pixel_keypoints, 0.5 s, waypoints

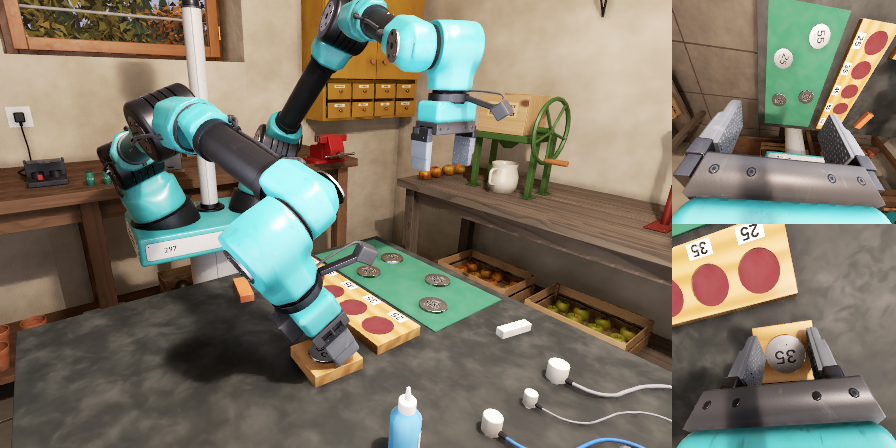R -5 161 568, 41 73 55, 53 30 -79, 53. L 193 -116 738, -1 94 34, -85 17 -51, 94. Camera 1221, 1 -94 -34

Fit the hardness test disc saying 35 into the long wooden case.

R456579496485647487507678508
